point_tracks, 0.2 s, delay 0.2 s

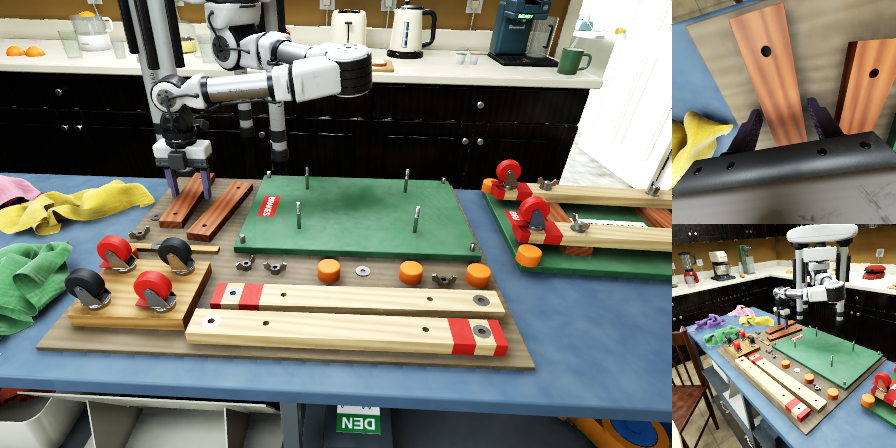R -333 -73 920, -2 84 54, 100 3 -2, 64. Base. Camera 1263, 2 -84 -54
0: (180.6, 142.0, 0.856)
1: (172.5, 190.9, 0.921)
2: (208.6, 192.1, 0.920)
base: (0.000, 0.000, 0.000)

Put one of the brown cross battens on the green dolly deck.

0: (180.8, 142.8, 0.857)
1: (181.3, 191.9, 0.922)
2: (200.1, 192.5, 0.921)
